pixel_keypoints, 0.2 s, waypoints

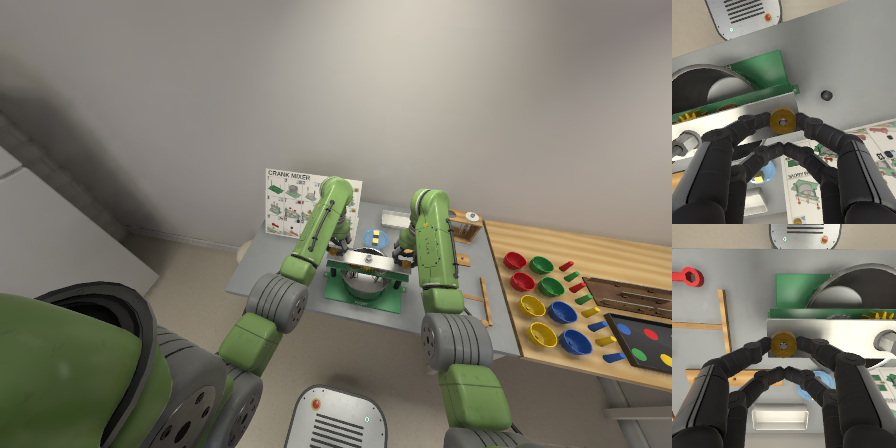R 238 119 756, 0 66 75, -98 -14 12, 22, tips 18 -19 147, 18 19 146, -18 6 142, -18 -6 142. L -2 81 790, -1 66 75, -88 -37 31, 22, tips 19 17 147, 18 -20 146, -18 -5 142, -18 6 142. Base. Camera 834, 0 -66 -75

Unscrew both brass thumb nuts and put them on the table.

R575517498570549505563553491t500518493i500476490m500490496r500510496 L497498503493531495501531511t500482492i500525489m500512494r500488494 B500500500
